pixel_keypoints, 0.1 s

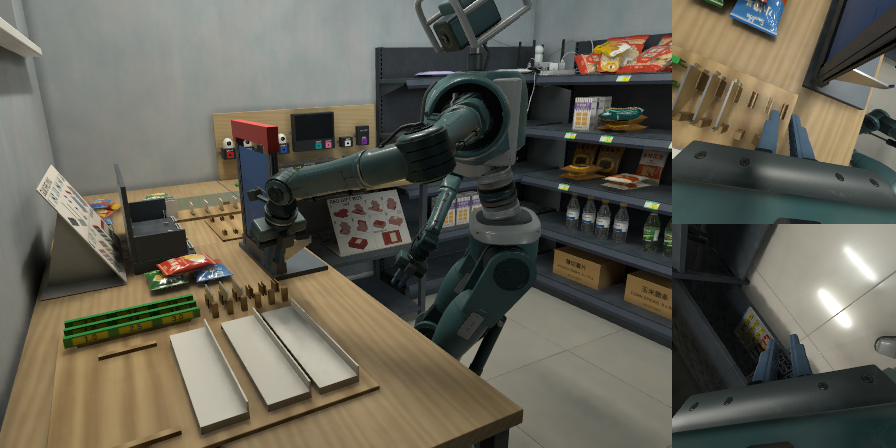R 226 215 1769, -44 74 50, 88 47 8, 17. L -142 81 1090, -20 74 64, 82 -24 52, 15. Base. Camera 1274, -4 -96 -28

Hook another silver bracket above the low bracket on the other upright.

R577551500 L420513462423565469407571471 B500500500
